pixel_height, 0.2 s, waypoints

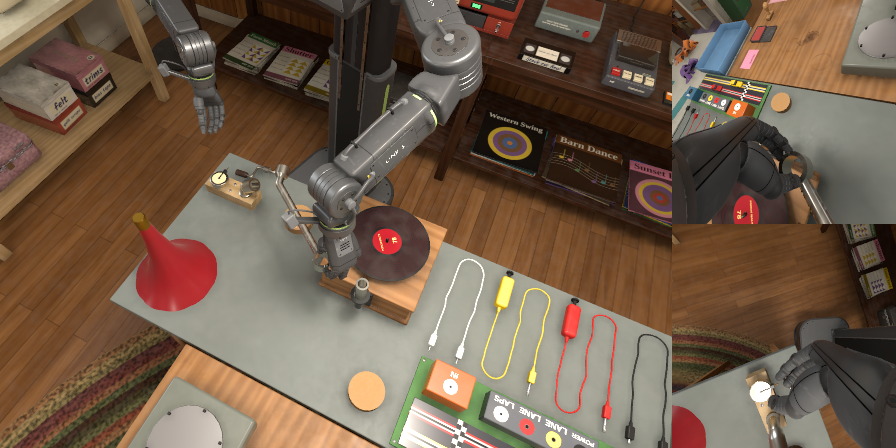R -314 817 778, 1 67 -74, -1 74 67, 19, tips 12 23 105, 18 55 106, 3 55 105, -10 55 102, -23 57 92. L 1 748 373, -28 90 33, -47 -43 77, 25, tips 11 -20 104, 20 -57 104, 4 -57 104, -9 -37 47, -18 -35 43. Base. Camera 989, 3 85 52, 100 -3 0

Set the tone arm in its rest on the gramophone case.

R204128172t500500500i500500500r500500500l500500500 L354270270502521503485t506462482i497517494m500517493r500500500l500500500 B500500500
